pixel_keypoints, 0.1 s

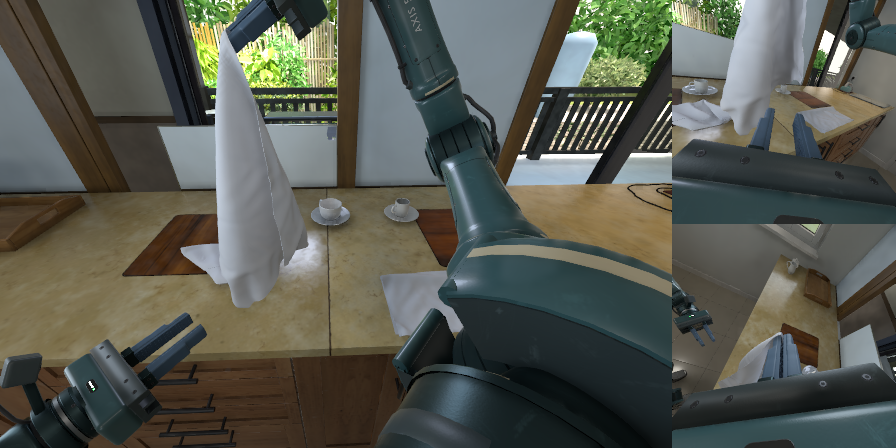R -137 -253 349, -84 45 30, -35 -87 34, 2. L -215 154 376, 56 -46 68, 83 31 -47, 27. Head -47 34. Camera 528, 0 -83 -55

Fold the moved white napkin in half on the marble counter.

R468132518401229510396216501 L260768516366668510349643511
